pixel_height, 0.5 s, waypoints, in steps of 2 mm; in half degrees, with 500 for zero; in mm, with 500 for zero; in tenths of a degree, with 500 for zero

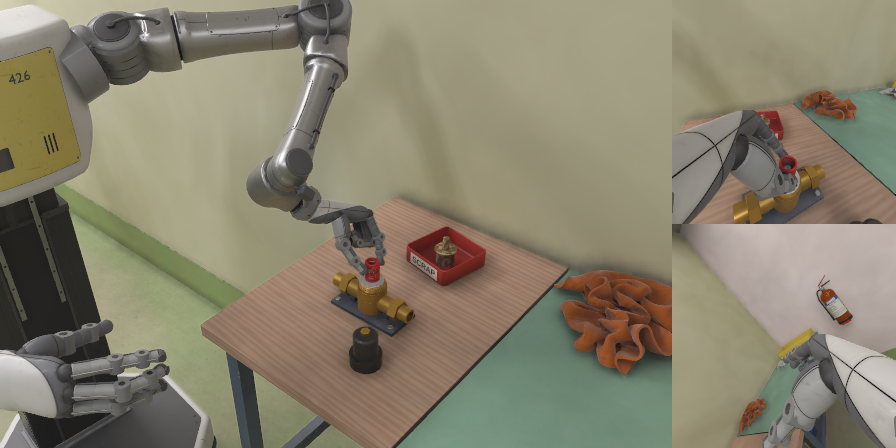R -257 535 577, 71 18 68, 70 -11 -71, 104, tips 9 -10 133, 25 112 135, 7 113 135, -11 113 131. L 38 753 1009, 38 79 -48, -78 0 -62, 13, tips 15 -30 134, 16 -71 136, 7 -48 69, -11 -46 62. Base. Camera 1665, -2 55 83, 100 3 0

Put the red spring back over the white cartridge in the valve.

R126342565500500500500 L370249470500500500508t499506500i500494500m500500501r500501502 B500500500
